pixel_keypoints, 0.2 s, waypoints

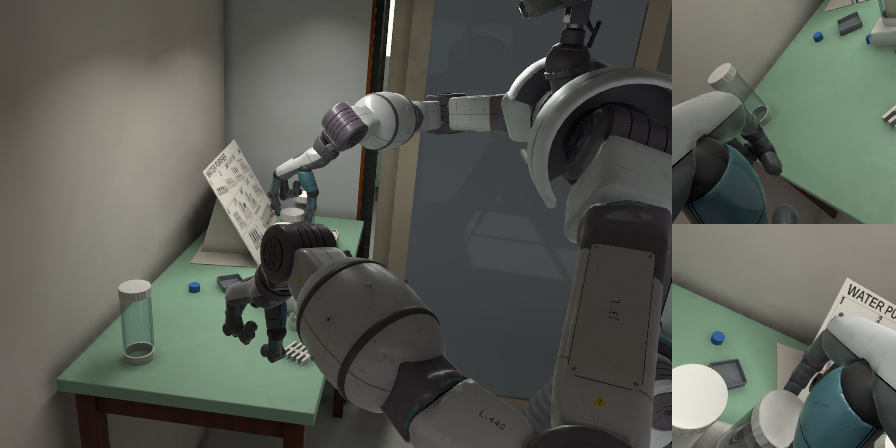R -106 -30 1391, -5 94 35, -93 -17 32, 39, tips 21 18 153, 21 98 154, 9 56 78. L -135 211 939, -6 94 35, 74 27 -62, 18, tips 24 -31 133, 25 -86 136, 9 -54 93. Base. Camera 663, 6 -94 -34

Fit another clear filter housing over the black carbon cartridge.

R457409501469480508443478492t500498500i500501500m500499504 L419590500427695498410679502t500500500i500501499m500500500 B500500500
